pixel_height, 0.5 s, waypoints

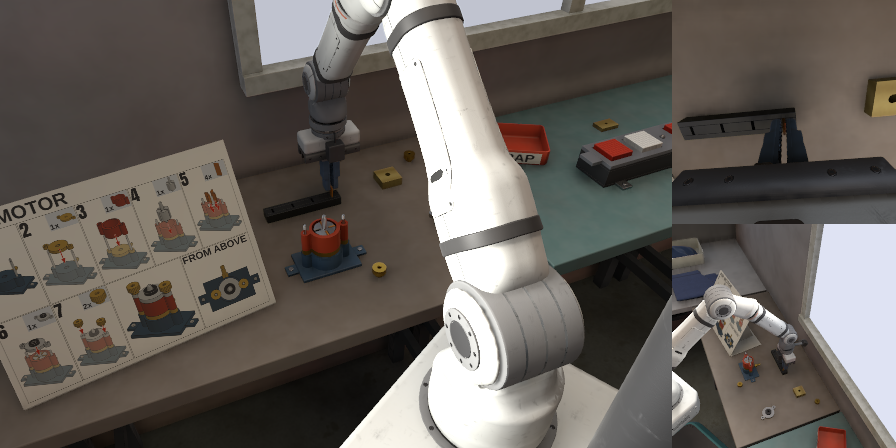R -28 649 890, 0 100 0, 93 0 36, 6. Camera 698, -2 65 76, 100 3 0

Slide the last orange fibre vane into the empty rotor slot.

R329177058500500500497
